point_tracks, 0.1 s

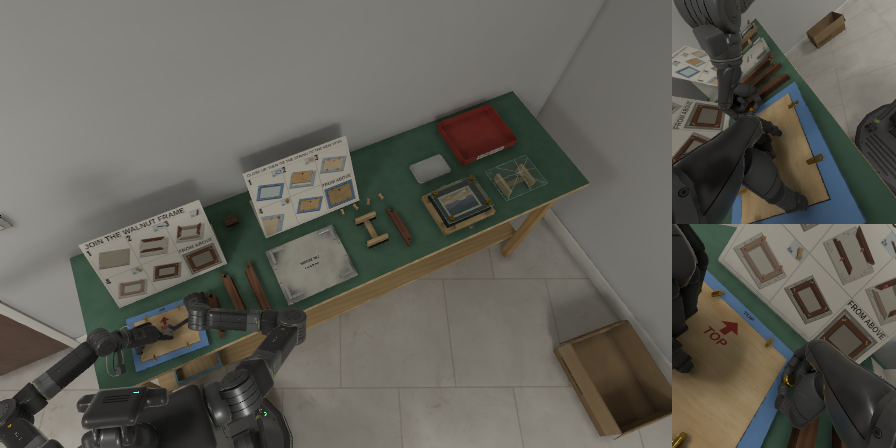R -514 323 1735, -1 47 88, -52 -76 39, 0, tips 16 36 107, 19 54 107, 6 45 63, -10 43 56, -22 42 51. L -638 428 1665, -2 46 89, -88 42 -23, 68, tips 16 10 123, 15 -102 125, 6 -44 74, -10 -40 66, -21 -39 60. Base. Camera 1709, 1 -46 -89
0: (187.3, 299.9, 1.629)
1: (197.0, 312.6, 1.731)
2: (194.8, 308.1, 1.739)
3: (0.016, 0.036, 0.107)
4: (0.019, 0.054, 0.107)
5: (0.006, 0.045, 0.063)
6: (-0.010, 0.043, 0.056)
7: (-0.022, 0.042, 0.051)
10: (143.2, 335.4, 1.558)
11: (142.8, 349.7, 1.654)
12: (166.9, 337.8, 1.675)
13: (0.016, 0.010, 0.123)
14: (0.015, -0.102, 0.125)
15: (0.006, -0.044, 0.074)
16: (-0.010, -0.040, 0.066)
17: (-0.021, -0.039, 0.060)
base: (0.000, 0.000, 0.000)

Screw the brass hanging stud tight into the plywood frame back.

0: (187.8, 299.9, 1.629)
1: (196.6, 312.7, 1.731)
2: (196.4, 307.5, 1.740)
3: (0.021, 0.056, 0.093)
4: (0.022, 0.038, 0.098)
7: (-0.021, 0.041, 0.051)
10: (143.9, 336.7, 1.571)
11: (144.7, 350.5, 1.667)
12: (164.5, 340.6, 1.686)
13: (0.019, 0.009, 0.123)
14: (0.014, -0.091, 0.126)
15: (0.007, -0.044, 0.074)
16: (-0.010, -0.040, 0.067)
